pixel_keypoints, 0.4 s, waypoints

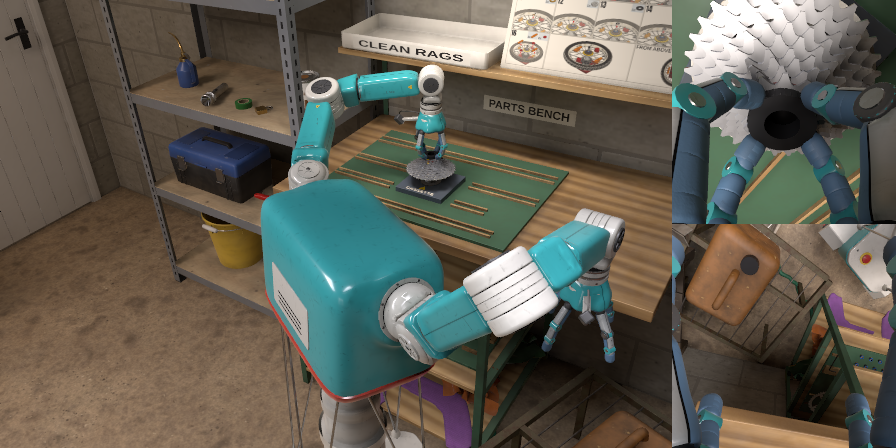R 437 193 1145, 7 83 55, -44 -47 77, 126, tips 0 -73 123, 72 0 123, 0 72 123, -72 0 123. L 268 -203 1806, 7 84 54, -66 -37 65, 35, tips 0 23 123, 24 0 123, 0 -26 123, -25 0 123. Base. Camera 1824, -7 -83 -55

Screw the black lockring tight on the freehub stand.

R750580500771696500712623500i500500500r500500500 L593334500589389498597396503t500477488i471500483m500532483r532500482 B500500500
